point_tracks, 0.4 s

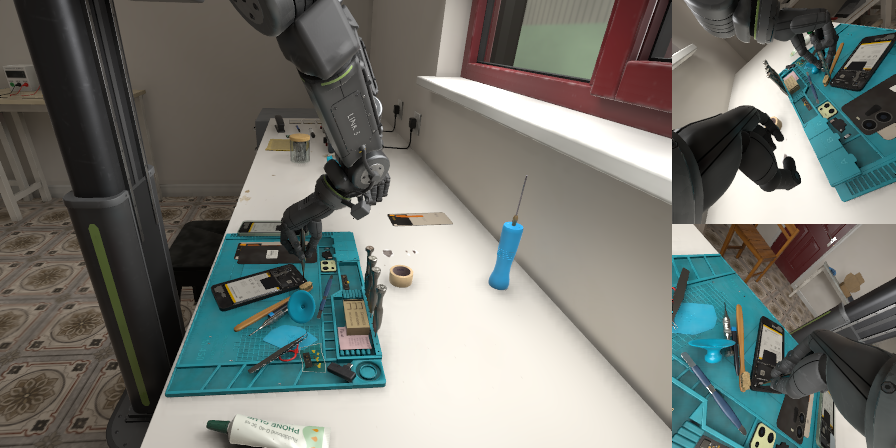R -61 51 678, -4 83 56, -100 0 -7, 1, tips 13 29 105, 19 39 105, 6 47 106, -8 35 52, -18 33 47. L 58 -36 815, -8 89 45, -19 -45 87, 14, tips 14 -21 91, 14 -59 92, 5 -37 63, -8 -33 55, -18 -33 50. Base. Camera 1180, 2 -89 -45
0: (299.7, 193.4, 0.610)
1: (306.8, 251.5, 0.679)
2: (294.9, 251.6, 0.677)
3: (0.013, 0.029, 0.105)
4: (0.019, 0.039, 0.105)
5: (0.006, 0.047, 0.106)
6: (-0.008, 0.035, 0.052)
7: (-0.018, 0.033, 0.047)
10: (368.4, 151.9, 0.761)
11: (359.9, 202.9, 0.830)
12: (363.9, 209.5, 0.800)
13: (0.014, -0.021, 0.091)
14: (0.014, -0.059, 0.092)
15: (0.005, -0.037, 0.063)
16: (-0.008, -0.033, 0.055)
17: (-0.018, -0.033, 0.050)
base: (0.000, 0.000, 0.000)

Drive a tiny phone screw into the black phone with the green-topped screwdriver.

0: (299.8, 195.3, 0.612)
1: (306.4, 253.0, 0.680)
2: (295.3, 253.1, 0.679)
3: (0.012, 0.033, 0.104)
5: (0.006, 0.044, 0.105)
10: (368.4, 151.8, 0.761)
11: (359.9, 202.8, 0.830)
12: (363.9, 209.4, 0.800)
13: (0.014, -0.020, 0.091)
14: (0.014, -0.058, 0.092)
17: (-0.018, -0.032, 0.050)
